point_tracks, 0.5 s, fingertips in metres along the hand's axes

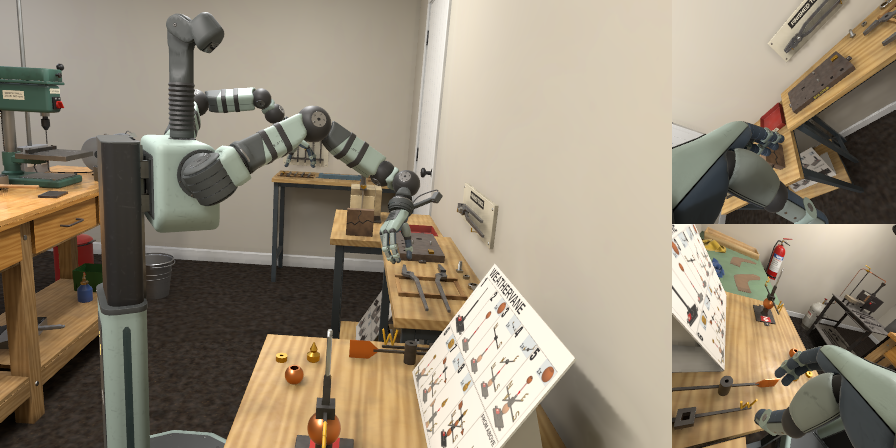R 159 79 1286, 21 98 -3, -69 13 -71, 40, tips 13 13 104, 20 65 105, 6 65 105, -9 34 55. L -130 -214 1927, -6 97 22, -95 1 -30, 81, tips 13 10 103, 18 -89 104, 3 -89 105, -11 -90 102. Base. Camera 582, 5 -97 -23
0: (390.4, 207.0, 1.289)
1: (408.5, 253.5, 1.307)
2: (393.5, 257.8, 1.265)
3 thumb: (0.013, 0.013, 0.104)
4 index: (0.020, 0.065, 0.105)
5 middle: (0.006, 0.065, 0.105)
6 ring: (-0.009, 0.034, 0.055)
10: (300.6, 130.2, 1.900)
11: (285.5, 163.5, 1.912)
12: (312.6, 164.0, 1.942)
13 thumb: (0.013, 0.010, 0.103)
14 index: (0.018, -0.089, 0.104)
15 middle: (0.003, -0.089, 0.105)
16 ring: (-0.011, -0.090, 0.102)
base: (0.000, 0.000, 0.000)

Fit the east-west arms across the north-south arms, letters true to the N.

0: (399.5, 239.0, 1.262)
1: (416.4, 283.3, 1.299)
2: (409.8, 290.8, 1.245)
6 ring: (-0.009, 0.034, 0.056)
10: (300.6, 130.2, 1.900)
11: (285.5, 163.5, 1.912)
12: (312.5, 164.0, 1.943)
